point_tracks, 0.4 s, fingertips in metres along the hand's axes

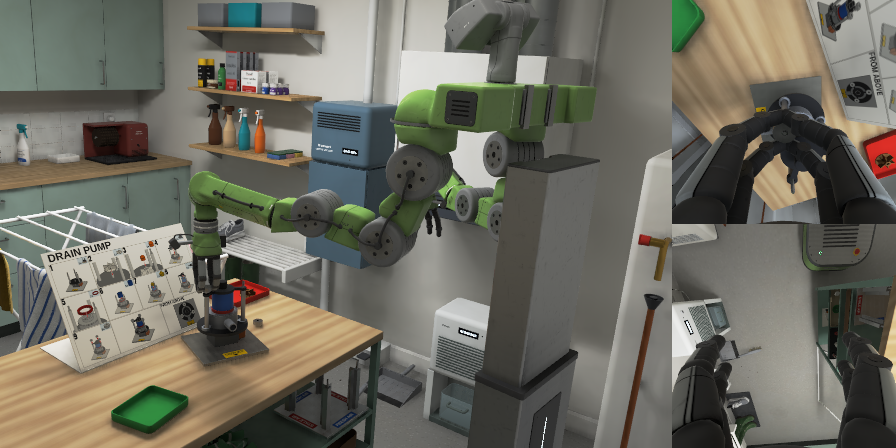R 280 38 1997, -5 96 26, -68 16 -71, 126, tips 18 -74 147, 18 74 147, -18 74 147, -18 -74 147. L -328 160 1549, -4 96 27, -40 -26 88, 0, tips 20 1 144, 18 -4 145, -18 -1 145, -18 5 146. Base. Camera 759, 5 -96 -26
0: (423.8, 198.9, 1.965)
1: (433.3, 230.9, 2.049)
2: (407.1, 238.6, 1.945)
3 thumb: (0.018, -0.074, 0.147)
4 index: (0.018, 0.074, 0.147)
5 middle: (-0.018, 0.074, 0.147)
6 ring: (-0.018, -0.074, 0.147)
10: (205.2, 240.7, 1.517)
11: (204.9, 284.5, 1.558)
12: (206.6, 287.3, 1.541)
13 thumb: (0.020, 0.001, 0.144)
14 index: (0.018, -0.004, 0.145)
15 middle: (-0.018, -0.001, 0.145)
16 ring: (-0.018, 0.005, 0.146)
base: (0.000, 0.000, 0.000)

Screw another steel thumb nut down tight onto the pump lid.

0: (423.7, 198.9, 1.966)
1: (433.2, 230.9, 2.049)
2: (407.1, 238.6, 1.945)
10: (205.0, 240.6, 1.518)
11: (207.8, 284.6, 1.558)
12: (202.7, 287.0, 1.541)
13 thumb: (0.018, -0.005, 0.141)
14 index: (0.018, 0.011, 0.138)
15 middle: (-0.018, 0.013, 0.137)
16 ring: (-0.018, -0.012, 0.138)
